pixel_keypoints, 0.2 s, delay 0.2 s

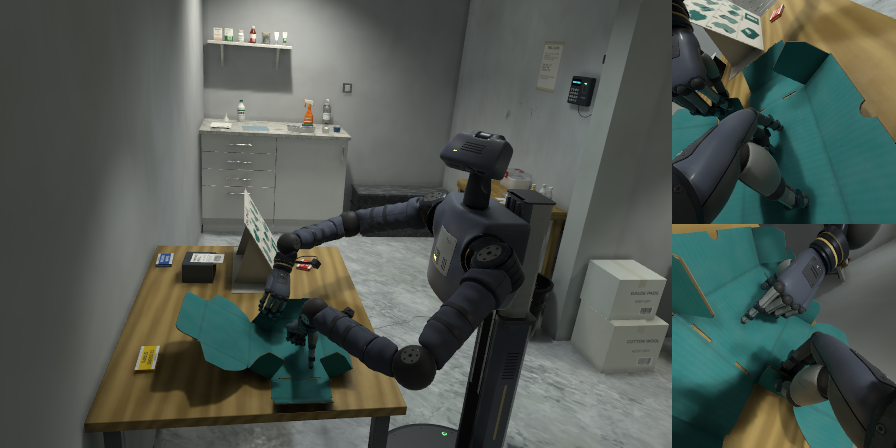R -192 277 1547, -39 88 26, 17 35 -92, 0, tips 14 39 123, 20 52 125, 3 52 125, -13 51 122, -28 49 109. L -88 369 1467, -8 93 35, 33 36 -88, 67, tips 15 11 122, 17 -99 126, 6 -43 75, -10 -40 66, -21 -39 60. Base. Camera 861, 8 -94 -34

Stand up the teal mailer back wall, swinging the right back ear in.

R460600498447649499447654499t505526489i500485493m501494497r501496499l500500500 L470640501472706505465685496t500497501i497508501m500500501r500500500l500499500 B500500500
